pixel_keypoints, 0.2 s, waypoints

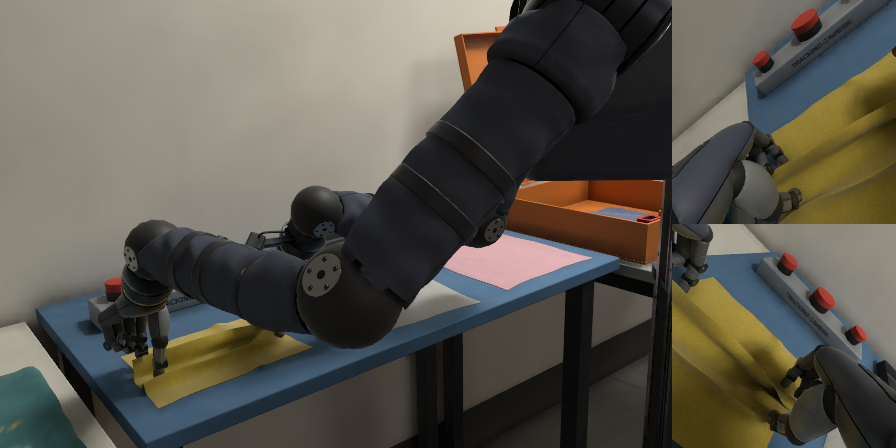R -104 159 1056, 5 96 26, -73 -14 67, 18, tips 15 26 124, 14 73 126, 6 44 74, -10 40 65, -21 40 59. L -260 198 946, 6 96 26, 64 17 -75, 18, tips 15 -23 124, 15 -70 126, 7 -44 74, -10 -40 66, -22 -40 59. Base. Camera 441, -6 -96 -26

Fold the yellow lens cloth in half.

R427544500441656502428648498t500504501i501494500m500500500r500500501l500500501 L304592501320716504310706499t500497500i500506500m500500500r500500500l500500500 B500500500
